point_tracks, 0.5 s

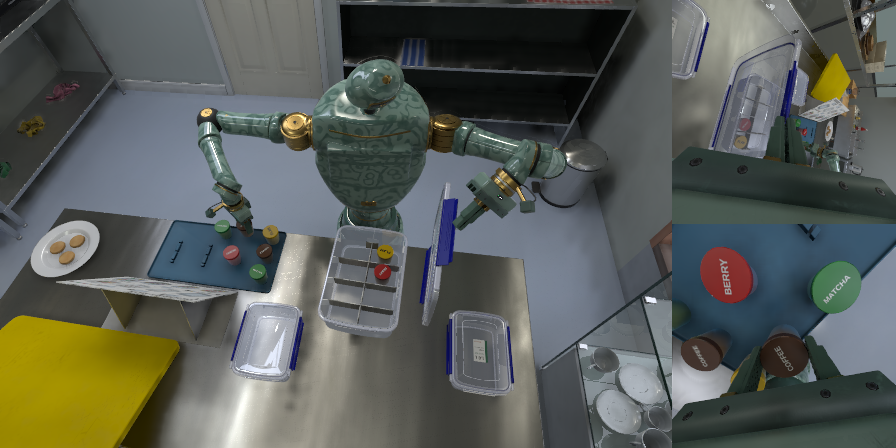R -329 5 1392, 6 58 81, -68 -57 46, 55. L 296 -1 929, -64 68 36, -76 -47 -46, 2. Base. Camera 1204, -7 -57 -82
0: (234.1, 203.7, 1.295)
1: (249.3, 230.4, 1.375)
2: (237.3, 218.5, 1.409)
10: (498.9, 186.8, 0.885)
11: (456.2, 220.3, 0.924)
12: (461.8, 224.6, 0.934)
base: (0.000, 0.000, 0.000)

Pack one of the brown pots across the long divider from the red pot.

0: (235.1, 193.3, 1.194)
1: (251.4, 221.7, 1.277)
2: (238.8, 211.2, 1.306)
10: (499.4, 186.3, 0.885)
11: (456.8, 219.9, 0.924)
12: (462.0, 224.0, 0.933)
